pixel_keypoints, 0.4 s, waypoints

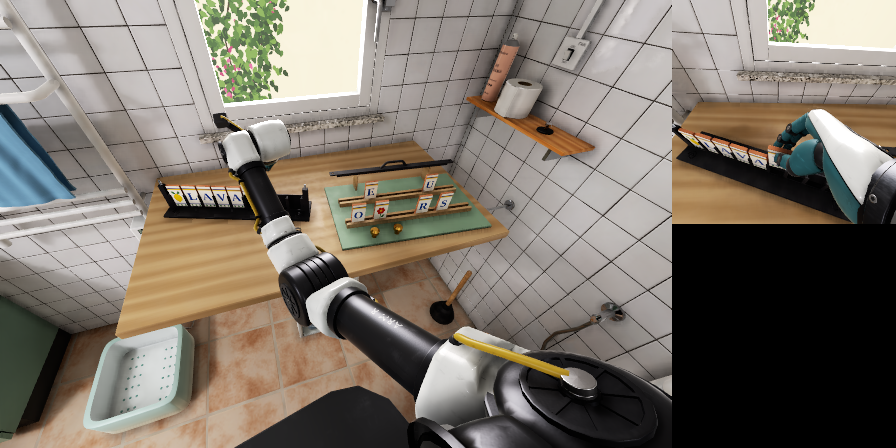R -249 -140 720, -55 57 61, 4 -71 70, 2, tips 14 39 125, 24 55 126, 6 57 125, -10 43 56, -22 42 51. Base. Camera 570, 2 -70 -72

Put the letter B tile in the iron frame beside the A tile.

R425377513409428518411423510t502516495i498493497m499493497r500500500l501499501 B500500500
